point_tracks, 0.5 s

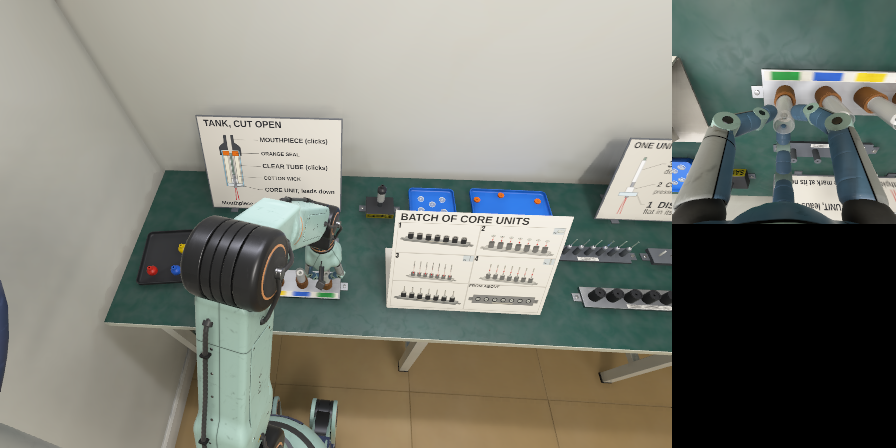R -28 130 987, 3 56 83, -84 -43 32, 19, tips 0 -18 146, 15 9 147, -15 8 147. Base. Camera 996, -2 -54 -84
0: (321.9, 249.0, 0.888)
1: (330.7, 274.5, 0.981)
2: (318.7, 267.7, 0.994)
3: (0.000, -0.018, 0.146)
4: (0.015, 0.009, 0.147)
5: (-0.015, 0.008, 0.147)
base: (0.000, 0.000, 0.000)

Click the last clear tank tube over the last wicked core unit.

0: (322.2, 251.2, 0.897)
1: (328.6, 275.0, 0.992)
2: (321.3, 270.8, 1.000)
3: (0.000, -0.008, 0.142)
4: (0.004, 0.002, 0.141)
5: (-0.006, 0.002, 0.142)
